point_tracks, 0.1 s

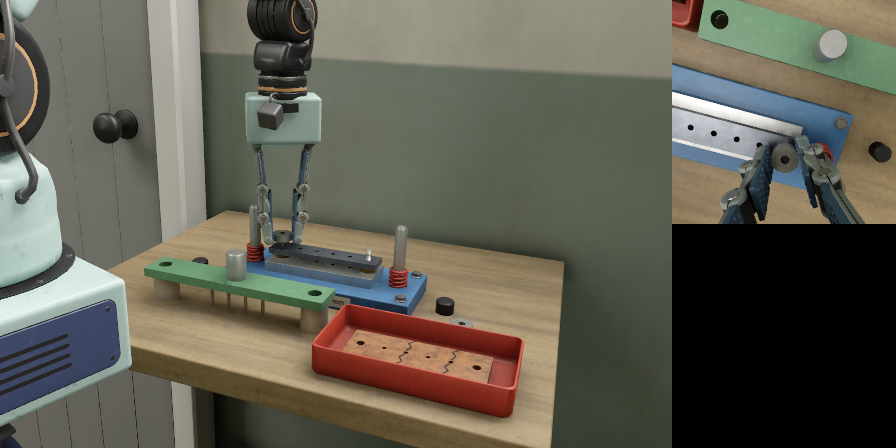R -74 4 842, -3 95 31, -99 3 -17, 26. Base. Camera 355, 3 -95 -31
0: (281.6, 140.8, 0.804)
1: (298.1, 225.8, 0.846)
2: (264.9, 226.7, 0.838)
base: (0.000, 0.000, 0.000)

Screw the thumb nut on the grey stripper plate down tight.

0: (282.6, 139.3, 0.804)
1: (301.8, 222.3, 0.855)
2: (262.7, 227.3, 0.829)
